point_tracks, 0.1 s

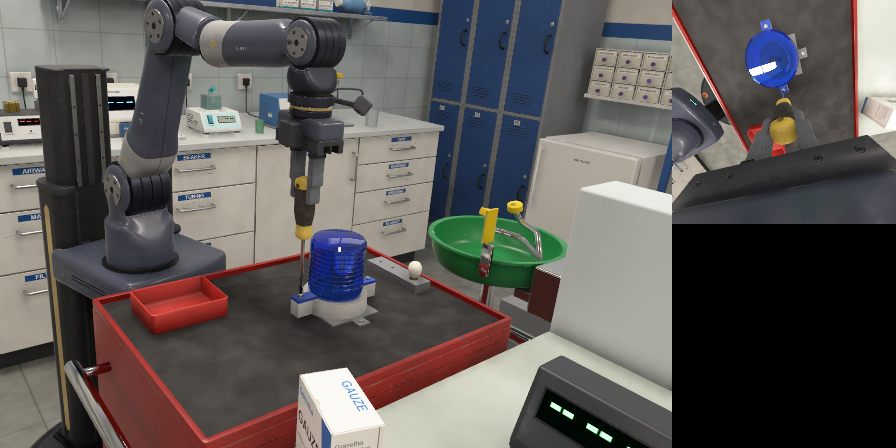R -48 -49 901, -8 94 34, 63 31 -71, 31. Camera 1358, 7 -94 -33
0: (309.2, 114.5, 0.861)
1: (294.6, 187.2, 0.920)
2: (313.8, 196.1, 0.883)

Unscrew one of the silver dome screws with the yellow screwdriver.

0: (309.7, 114.3, 0.860)
1: (293.5, 188.9, 0.909)
2: (316.3, 194.3, 0.891)
